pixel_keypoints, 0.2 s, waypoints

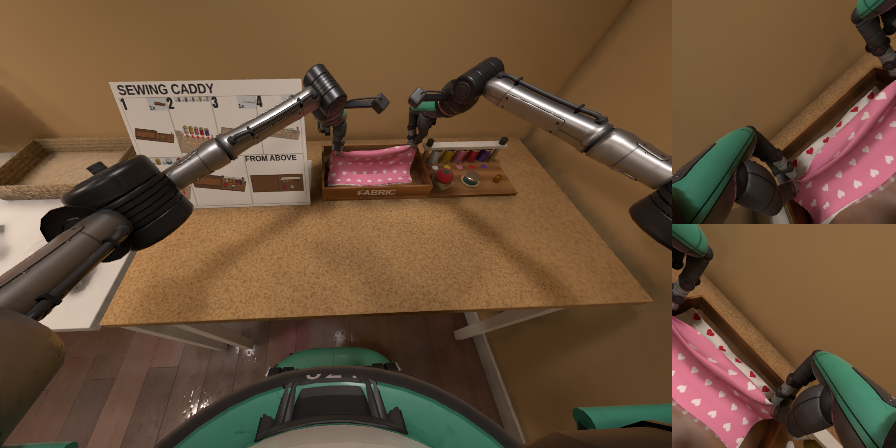R 211 -229 615, 0 55 84, -25 -81 53, 0, tips 16 34 124, 22 45 124, 7 44 125, -10 43 56, -22 42 51. L 4 -210 610, -1 55 83, -9 83 -55, 0, tips 17 -32 124, 24 -45 124, 7 -44 124, -11 -43 56, -22 -42 51. Base. Camera 1294, 0 -57 -82

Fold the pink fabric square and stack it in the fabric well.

R593307478579380476576373478t502521493i498491496m498493496r500500500l500500500 L501317485500389483501382484t500480493i496508496m498506496r500500500l500500500 B500500500
